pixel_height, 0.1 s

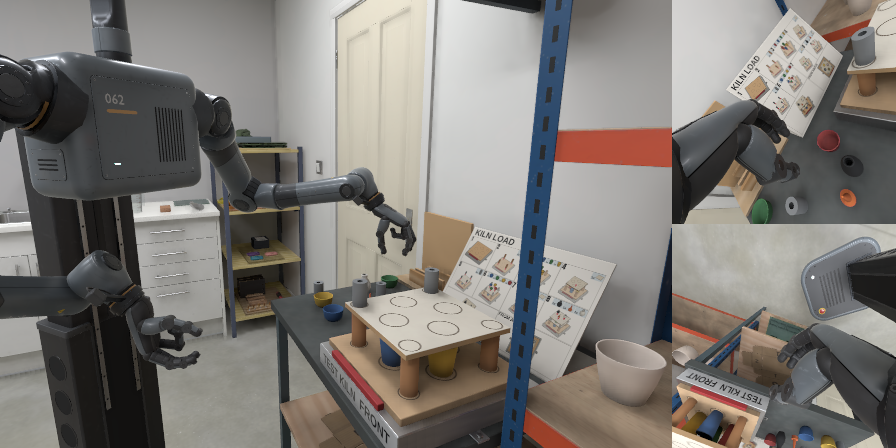R -281 387 684, 98 21 5, -21 98 -3, 38, tips 17 20 123, 26 74 125, 6 74 125, -13 40 66. L 167 306 1069, 1 100 -1, -99 1 16, 43, tips 16 -17 124, 26 -76 125, 6 -76 125, -13 -41 66. Base. Camera 498, 0 21 98, 100 0 0

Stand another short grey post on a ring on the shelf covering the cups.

R191344111500500500501t500500500i500500500m500500500r500500500 L387251171501497500501t500500500i500500500m500500500r500500499 B500500500
